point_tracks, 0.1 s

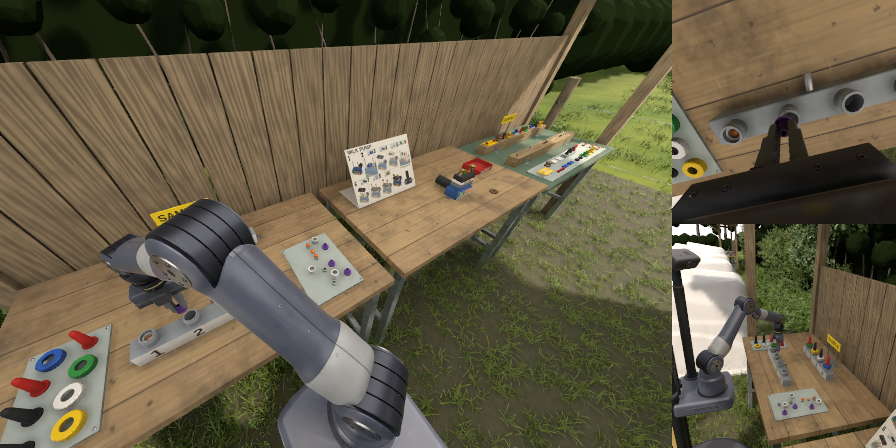R -446 231 634, 1 74 67, 84 -37 40, 14. Base. Camera 1578, 0 -74 -67
0: (154.3, 280.4, 0.554)
1: (170.9, 307.6, 0.628)
2: (184.2, 301.4, 0.641)
base: (0.000, 0.000, 0.000)

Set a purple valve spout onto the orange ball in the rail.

0: (132.4, 292.5, 0.536)
1: (153.0, 318.6, 0.610)
2: (164.9, 313.0, 0.622)
